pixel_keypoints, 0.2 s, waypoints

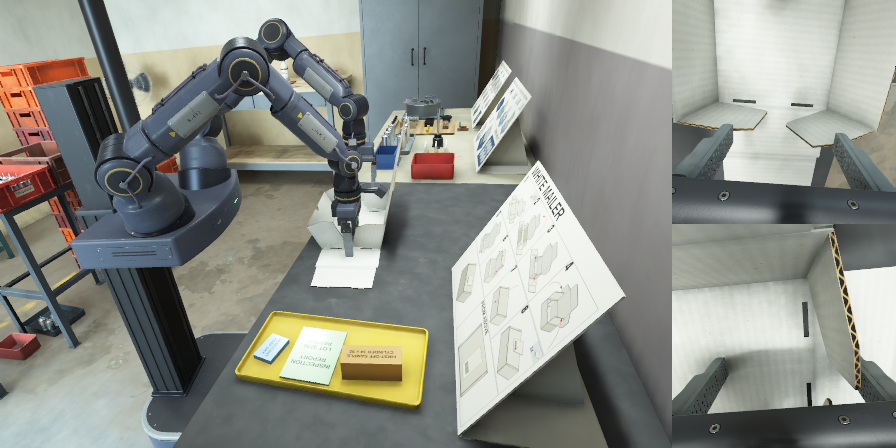R 44 44 1058, 10 88 46, -18 47 -87, 110. L 61 -127 1205, 5 88 46, -98 -4 19, 96. Base. Camera 541, -9 -88 -46

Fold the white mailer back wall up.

R511467504519510507511548501 L518388506507444503535443505
